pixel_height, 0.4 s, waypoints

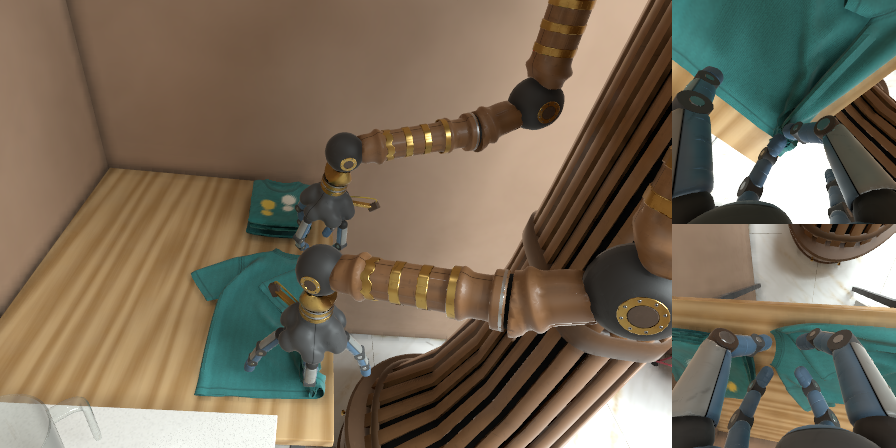R 35 731 828, -13 98 13, -68 1 -73, 55, tips 0 -37 179, 37 0 179, 0 37 179, -37 0 179. L 36 777 487, 0 100 1, -3 -1 100, 0, tips 0 12 174, 116 0 177, 0 -8 172, -116 0 177. Camera 827, 7 63 77, 99 -12 0

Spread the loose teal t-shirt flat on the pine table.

R315237096500500500501t500500500i500500500m500500500r500500500 L298368047500500500499t500499499i500500500m500501499r500500500
